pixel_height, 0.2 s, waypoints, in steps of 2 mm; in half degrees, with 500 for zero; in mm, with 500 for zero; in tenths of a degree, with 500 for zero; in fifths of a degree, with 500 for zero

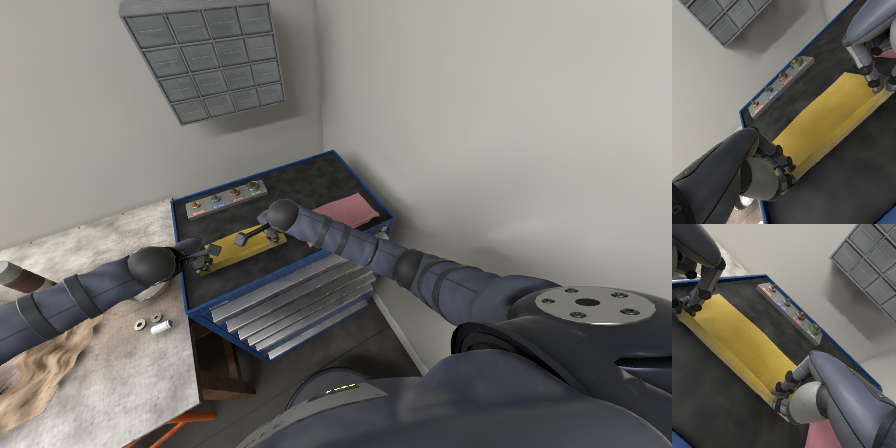R -190 579 399, 0 100 0, -60 0 80, 0, tips 15 36 125, 24 47 125, 8 49 126, -10 43 56, -22 42 51. L -363 579 306, 0 100 0, 33 0 -94, 0, tips 15 -37 125, 24 -48 125, 6 -50 126, -10 -43 56, -22 -42 51. Base. Head -20 52. Camera 1577, 0 79 62, 100 0 0

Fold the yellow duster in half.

R277245492500500500500t502520493i497492497m497490495r500500500l500500500 L209272493500500500500t502480493i497508496m499509495r500500500l500500500 B500500500
